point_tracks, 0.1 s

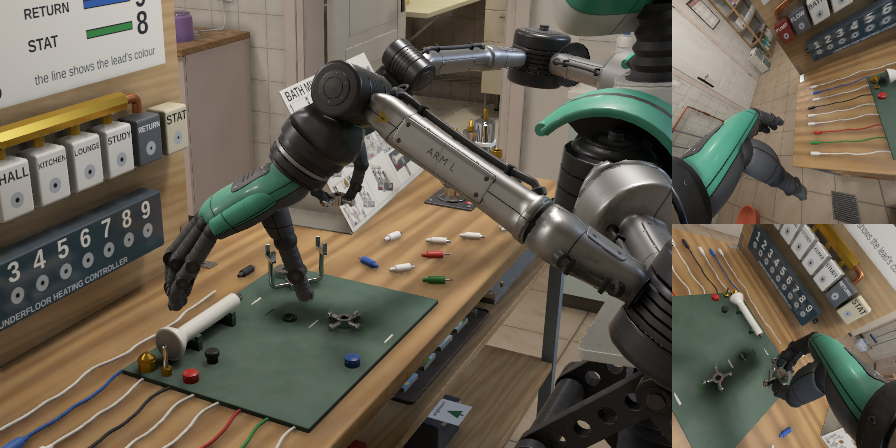R 1 -44 1371, 0 93 37, -100 -1 2, 23, tips 15 28 124, 23 65 125, 7 66 125, -10 43 56, -22 42 51. L -90 63 872, 0 93 37, 100 1 -1, 96, tips 15 12 123, 21 -106 124, 4 -106 125, -13 -107 122, -28 -104 102. Base. Camera 648, 0 -93 -36
0: (335.4, 116.6, 1.327)
1: (349.5, 193.9, 1.371)
2: (321.4, 193.6, 1.372)
3: (0.015, 0.028, 0.124)
4: (0.023, 0.065, 0.125)
5: (0.007, 0.066, 0.125)
6: (-0.010, 0.043, 0.056)
7: (-0.022, 0.042, 0.051)
10: (237.3, 169.6, 0.828)
11: (302.1, 288.6, 0.871)
12: (181.8, 287.6, 0.873)
13: (0.015, 0.012, 0.123)
14: (0.021, -0.106, 0.124)
15: (0.004, -0.106, 0.125)
16: (-0.013, -0.107, 0.122)
17: (-0.028, -0.104, 0.102)
base: (0.000, 0.000, 0.000)

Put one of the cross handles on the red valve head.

0: (350.2, 108.1, 1.373)
1: (359.1, 183.0, 1.417)
2: (341.5, 183.1, 1.417)
3: (0.016, 0.037, 0.121)
4: (0.023, 0.060, 0.124)
5: (0.006, 0.061, 0.123)
7: (-0.021, 0.041, 0.051)
10: (237.5, 169.3, 0.828)
11: (302.2, 288.4, 0.871)
12: (182.0, 287.3, 0.873)
